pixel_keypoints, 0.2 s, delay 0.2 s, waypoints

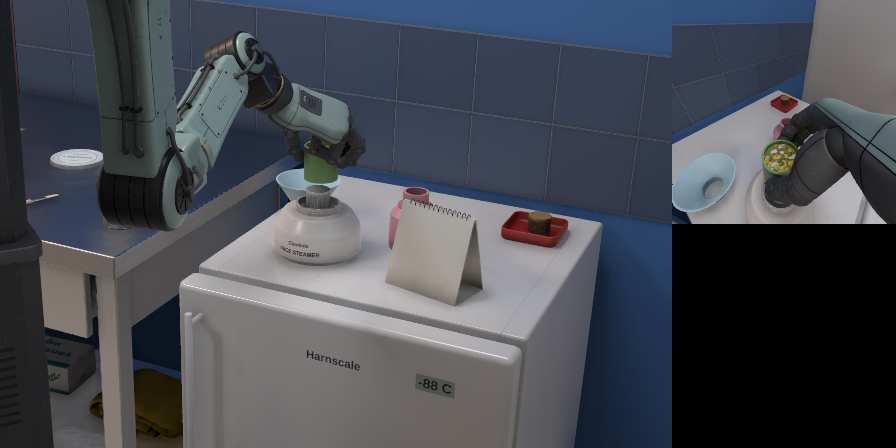R -24 -114 1786, 0 59 81, 100 3 -2, 49, tips 20 21 149, 31 89 150, 8 90 150, -13 51 67. Base. Camera 731, 3 -93 -37

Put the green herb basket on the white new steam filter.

R482329500465402500498404500t501516498i499491499m500493499r500499501 B500500501
